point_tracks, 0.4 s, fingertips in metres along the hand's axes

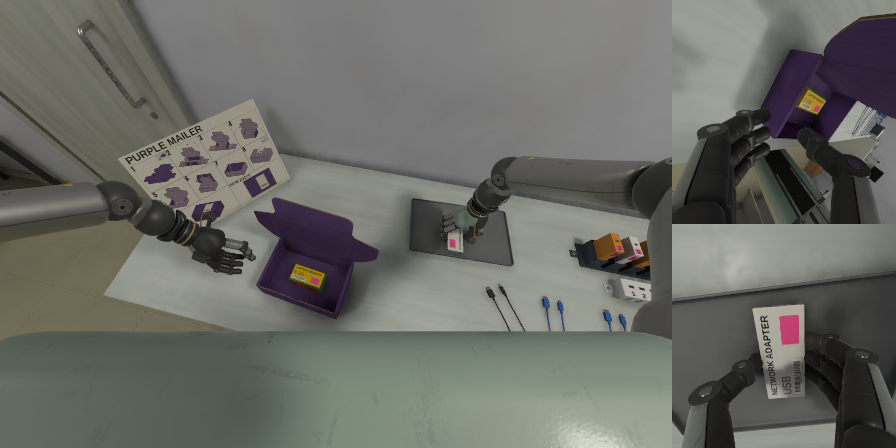R 401 34 880, -2 49 87, -98 -20 9, 45, tips 0 -33 144, 23 30 146, 0 30 146, -23 30 146. L -251 97 714, 58 47 66, 81 -41 -41, 30, tips 0 25 145, 23 -23 147, 0 -23 147, -23 -23 146. Base. Head 0 60. Camera 802, 0 -50 -87
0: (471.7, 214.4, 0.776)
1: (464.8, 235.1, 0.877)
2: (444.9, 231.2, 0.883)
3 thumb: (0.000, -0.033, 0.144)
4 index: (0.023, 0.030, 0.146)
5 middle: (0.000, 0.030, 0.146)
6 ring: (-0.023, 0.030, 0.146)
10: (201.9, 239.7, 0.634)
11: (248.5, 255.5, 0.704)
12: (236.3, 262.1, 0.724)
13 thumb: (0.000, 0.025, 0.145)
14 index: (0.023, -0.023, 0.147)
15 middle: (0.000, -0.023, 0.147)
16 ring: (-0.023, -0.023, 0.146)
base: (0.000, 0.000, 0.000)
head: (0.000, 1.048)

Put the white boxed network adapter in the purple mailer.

0: (477.3, 208.0, 0.743)
1: (466.7, 229.8, 0.845)
2: (450.8, 226.7, 0.849)
3 thumb: (0.000, -0.021, 0.142)
4 index: (0.023, 0.025, 0.146)
5 middle: (0.000, 0.024, 0.145)
6 ring: (-0.023, 0.024, 0.145)
10: (202.1, 239.5, 0.635)
11: (248.7, 255.3, 0.704)
12: (236.4, 261.9, 0.725)
14 index: (0.023, -0.023, 0.146)
head: (0.003, 1.046)
